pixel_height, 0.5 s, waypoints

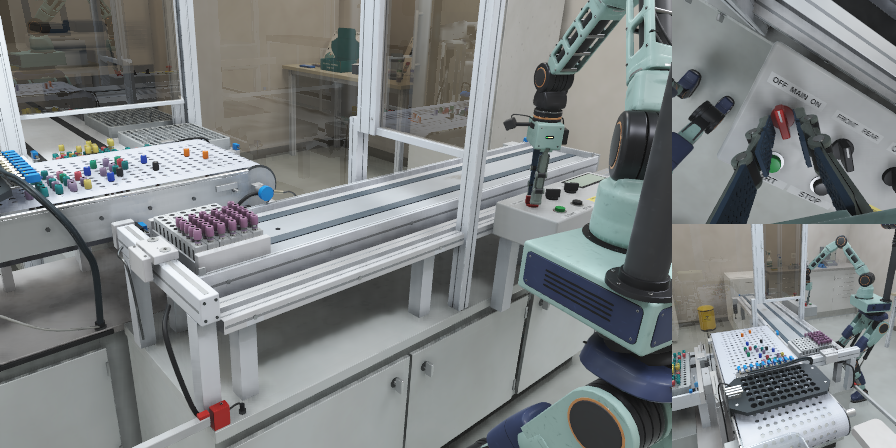R 499 438 1309, 0 100 1, 10 -1 100, 26. Base. Camera 472, 1 37 93, 100 -2 0

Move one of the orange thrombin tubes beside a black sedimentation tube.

R535179068500500500500 B500500500
